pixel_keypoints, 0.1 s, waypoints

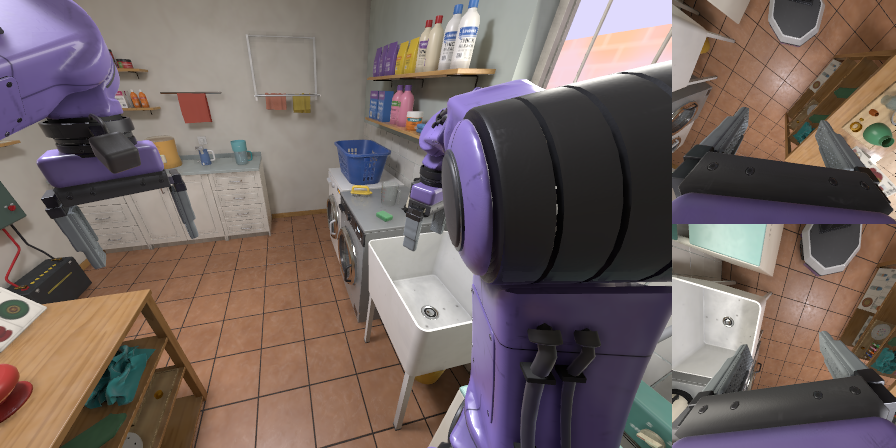R 197 24 518, 0 86 51, -78 32 -54, 94. L -257 22 317, 0 86 51, -78 32 -54, 94. Base. Head -39 31. Camera 710, 0 -86 -51

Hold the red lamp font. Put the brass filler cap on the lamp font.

R597439499600502499571529500 L267389500255547500357502500 B526500510
